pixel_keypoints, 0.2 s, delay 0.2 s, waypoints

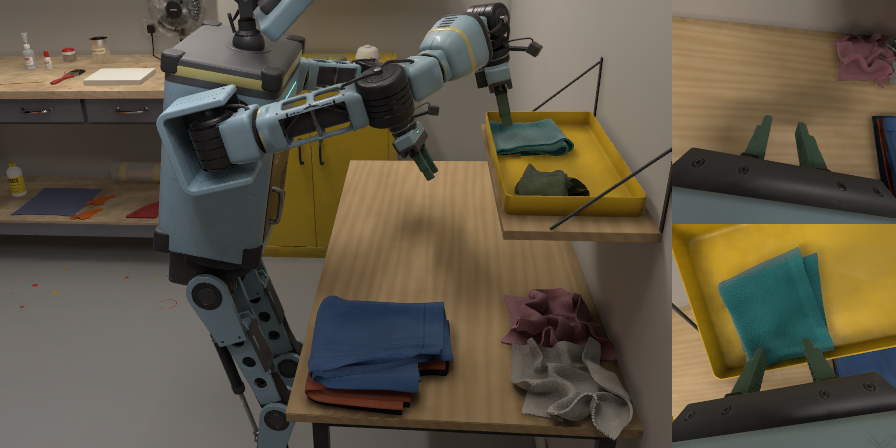R 366 -234 1552, 28 87 40, -11 45 -89, 50. L 239 -131 1806, 53 82 22, -32 43 -85, 34. Base. Camera 1717, -4 -89 -45

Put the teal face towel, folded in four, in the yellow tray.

R655273504664344504667360504 L569361500591427500595415500 B500500500
